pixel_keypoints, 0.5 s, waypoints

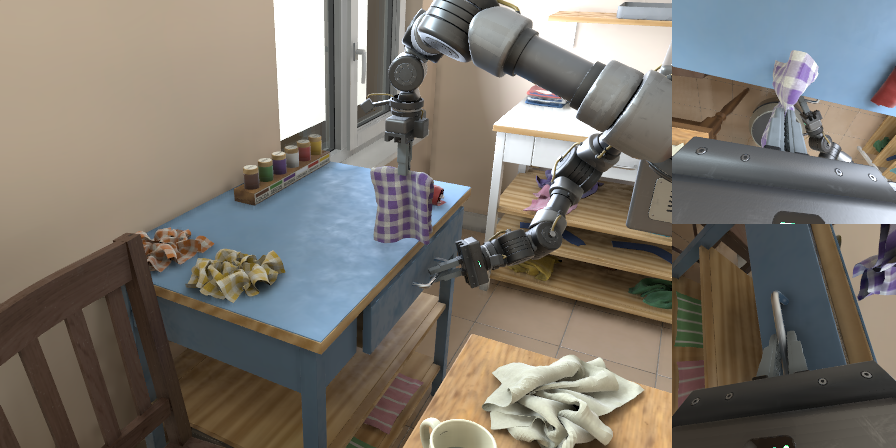R 240 123 1421, -95 31 -3, -29 -92 -26, 11. L 147 -120 1266, 1 91 42, 50 -37 78, 3. Base. Camera 1385, -1 -90 -43

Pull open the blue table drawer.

R717577444670607442669595443 L570334499569414497566417501 B500500500
